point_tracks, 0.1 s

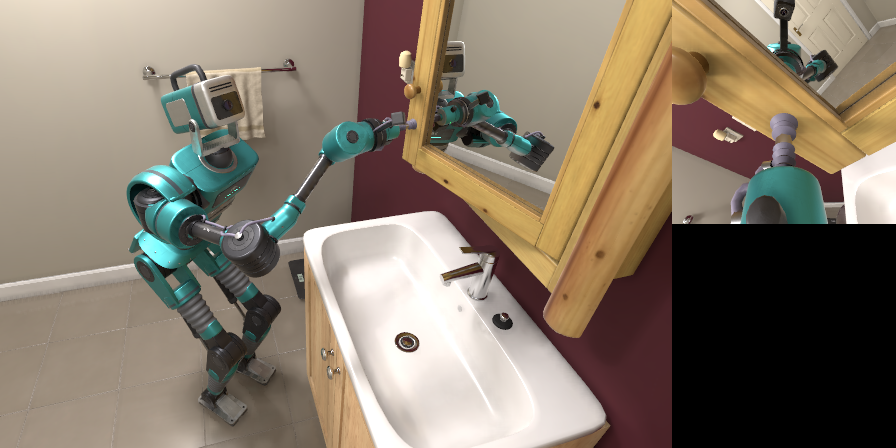R 174 -225 963, 85 -30 44, 41 89 -20, 0. Camera 1645, 3 -80 -60
0: (369.0, 134.2, 0.911)
1: (410.5, 119.4, 0.965)
2: (414.5, 126.8, 0.961)

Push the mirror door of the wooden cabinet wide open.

0: (356.0, 142.5, 0.876)
1: (395.0, 124.3, 0.939)
2: (399.7, 131.8, 0.936)
